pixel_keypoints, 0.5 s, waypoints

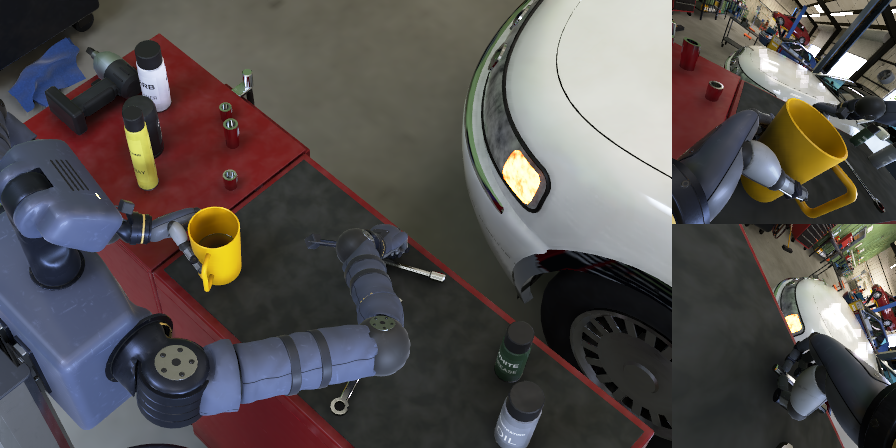R 103 80 2112, 24 61 75, 33 -78 53, 1, tips 18 34 106, 19 56 108, 6 44 67, -10 40 59, -21 40 54. L -236 46 2048, 79 61 -4, -55 69 -47, 94, tips 15 10 124, 20 -101 125, 4 -96 125, -13 -96 122, -27 -95 107. Camera 1791, 1 -56 -83

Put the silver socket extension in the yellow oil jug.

R539464464550527466552518465t500503498i501495497m500501497r500502499l500501498 L334478500365559502396507498t499479504i501508502m501512500r500506501l500502501
